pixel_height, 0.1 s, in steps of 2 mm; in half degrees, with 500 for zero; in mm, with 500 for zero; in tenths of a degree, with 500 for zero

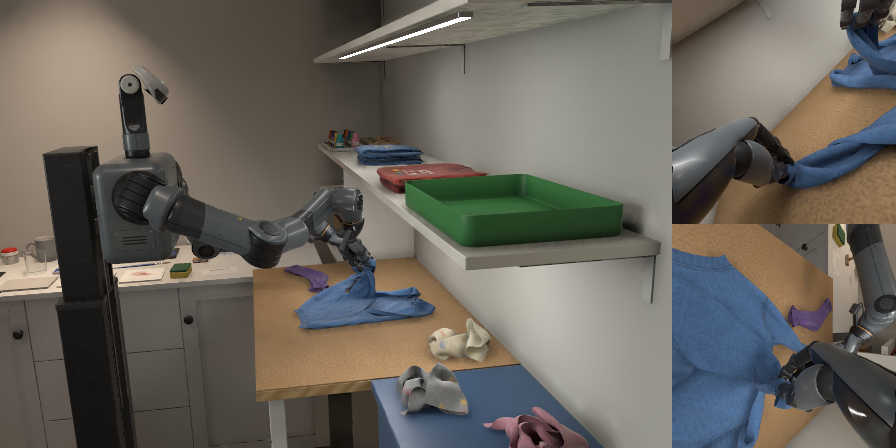R 74 510 1725, 62 78 5, -56 40 72, 0, tips 18 54 120, 25 68 124, 6 64 124, -14 63 121. L 47 599 1986, 29 95 -5, -94 30 18, 0, tips 12 -49 122, 24 -57 126, 6 -66 123, -13 -55 121. Base. Camera 1463, -1 22 98, 100 4 0

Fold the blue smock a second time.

R373268469500500498500t503518490i499486496m500493497r500501500 L356266432t509474486i498525489m500504498r500500500 B500500500
